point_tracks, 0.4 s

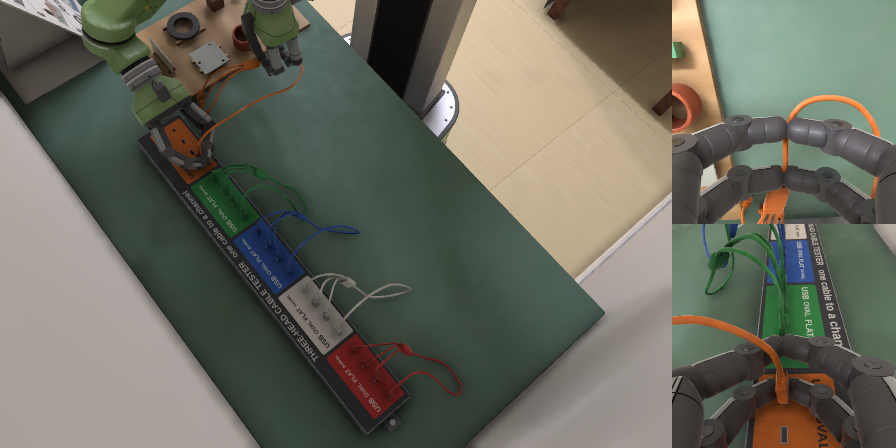R -228 -108 1019, 52 81 27, -77 58 -26, 0, tips 18 -5 141, 18 4 142, -18 7 146, -18 -10 146. L -111 -291 1062, -7 36 93, 55 79 -26, 0, tips 18 8 132, 18 -5 132, -18 -6 132, -18 7 131. Base. Camera 980, 6 -36 -93
0: (157.7, 98.0, 0.987)
1: (205.1, 156.1, 1.021)
2: (195.3, 162.6, 1.016)
3: (0.018, -0.005, 0.141)
4: (0.018, 0.004, 0.142)
5: (-0.018, 0.007, 0.146)
6: (-0.018, -0.010, 0.146)
10: (269.4, 11.5, 0.950)
11: (274.8, 62.0, 1.059)
12: (268.9, 53.9, 1.064)
13: (0.018, 0.008, 0.132)
14: (0.018, -0.005, 0.132)
15: (-0.018, -0.006, 0.132)
16: (-0.018, 0.007, 0.131)
base: (0.000, 0.000, 0.000)

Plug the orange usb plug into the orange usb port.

0: (157.4, 98.4, 0.985)
1: (207.1, 155.0, 1.022)
2: (193.5, 164.2, 1.015)
3: (0.018, -0.014, 0.144)
4: (0.018, 0.011, 0.146)
5: (-0.018, 0.003, 0.145)
6: (-0.018, -0.004, 0.145)
10: (269.1, 11.8, 0.950)
11: (274.6, 62.3, 1.059)
12: (268.7, 54.1, 1.065)
13: (0.018, 0.000, 0.126)
14: (0.018, 0.007, 0.124)
15: (-0.018, 0.006, 0.124)
16: (-0.018, -0.004, 0.124)
